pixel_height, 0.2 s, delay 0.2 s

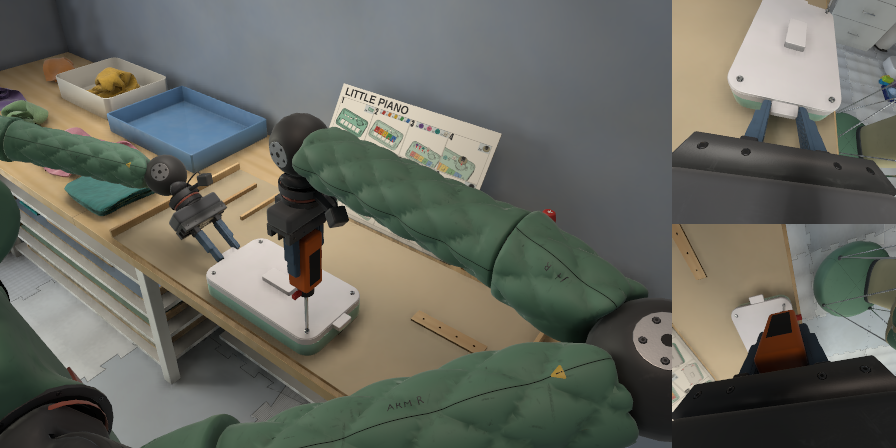R -44 581 691, 1 100 -1, -63 0 -78, 42. L -225 749 922, 64 57 -52, -63 0 -78, 36. Camera 802, 1 59 81, 100 -1 0

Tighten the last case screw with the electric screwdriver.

R304264213500500500490 L225249053500500500490
